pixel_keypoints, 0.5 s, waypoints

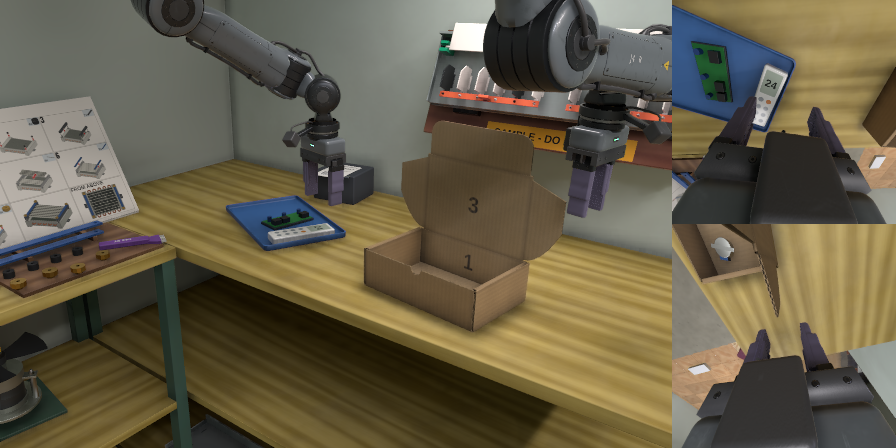R 387 -30 980, -5 94 35, 72 -21 66, 45. L -27 -63 1324, 0 94 35, 60 28 -75, 75. Base. Camera 512, 0 -94 -35

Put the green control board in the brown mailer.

L451374584464458583440444578
